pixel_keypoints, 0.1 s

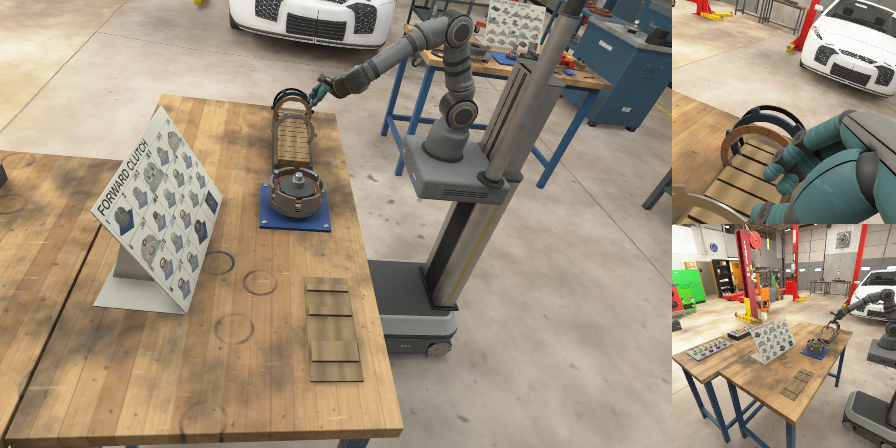R -76 -387 1393, -65 53 54, -3 -73 68, 16, tips 13 24 105, 20 53 105, 5 53 105. Base. Camera 1660, 17 -76 -63

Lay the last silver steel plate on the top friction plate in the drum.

R497294523473338519473327524t500500500m500500500
